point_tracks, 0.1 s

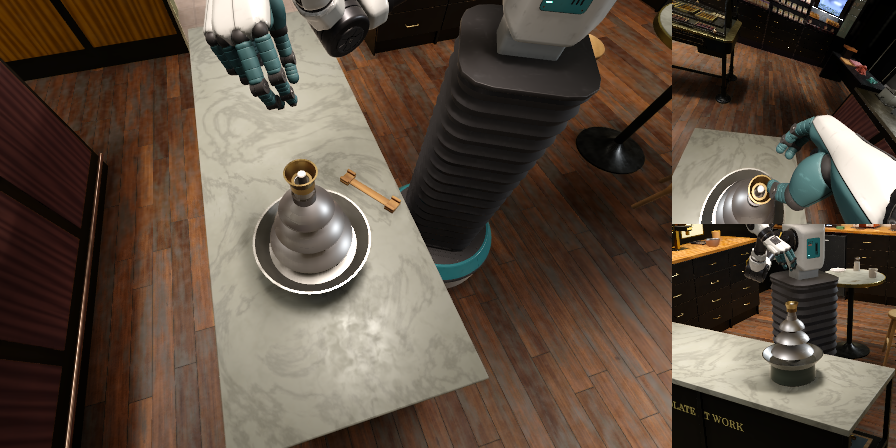R -61 -175 389, 30 55 78, -11 83 -55, 35, tips 15 22 125, 24 72 125, 6 72 125, -10 40 66, -22 39 60. Base. Camera 1537, -1 -49 -87
0: (233.9, -29.5, 0.296)
1: (290.7, 71.4, 0.404)
2: (282.2, 97.1, 0.374)
3: (0.015, 0.022, 0.125)
4: (0.024, 0.072, 0.125)
5: (0.006, 0.072, 0.125)
6: (-0.010, 0.040, 0.066)
7: (-0.022, 0.039, 0.060)
base: (0.000, 0.000, 0.000)

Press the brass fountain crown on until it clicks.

0: (233.6, -30.3, 0.296)
1: (290.6, 70.9, 0.404)
2: (281.9, 96.8, 0.374)
3: (0.015, 0.022, 0.124)
5: (0.006, 0.073, 0.125)
7: (-0.021, 0.039, 0.060)
base: (0.000, 0.000, 0.002)
